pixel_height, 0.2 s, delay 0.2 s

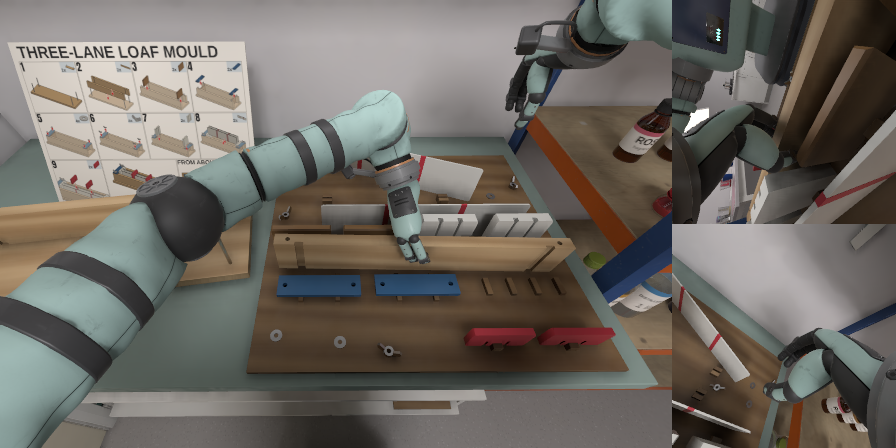R 268 235 414, 0 100 0, 17 0 98, 36, tips 13 15 104, 17 64 105, 3 63 105. L 130 400 286, 45 89 0, 0 0 100, 14, tips 13 -27 104, 19 -53 105, 4 -54 105. Base. Head 0 40. Camera 466, 0 76 64, 100 0 0

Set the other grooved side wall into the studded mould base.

R517111231500500500501t500500500i500501500m500501500 L422228114500500500486t504466481i497523489m500512495 B500500500 E500500
